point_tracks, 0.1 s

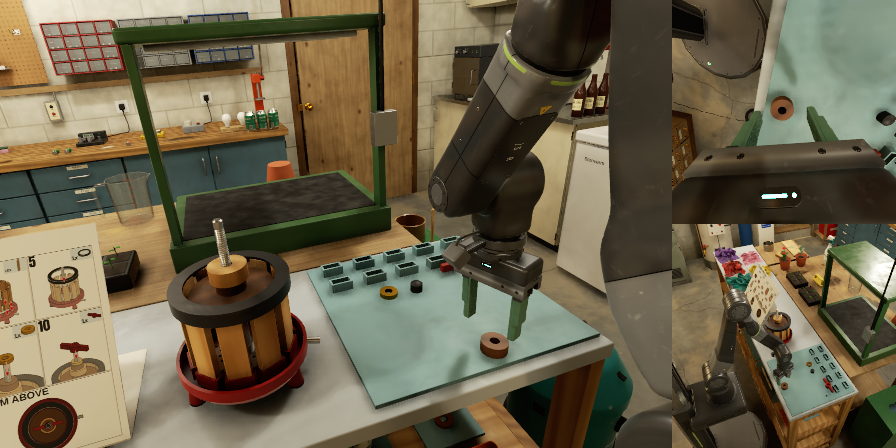R 237 146 616, 8 90 42, -62 -28 74, 65. Base. Camera 471, -7 -91 -41
0: (496.6, 249.5, 0.565)
1: (516.2, 331.5, 0.584)
2: (466.5, 306.2, 0.647)
base: (0.000, 0.000, 0.000)

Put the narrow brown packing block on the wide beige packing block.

0: (504.8, 250.6, 0.572)
1: (523.0, 332.5, 0.590)
2: (473.3, 307.1, 0.652)
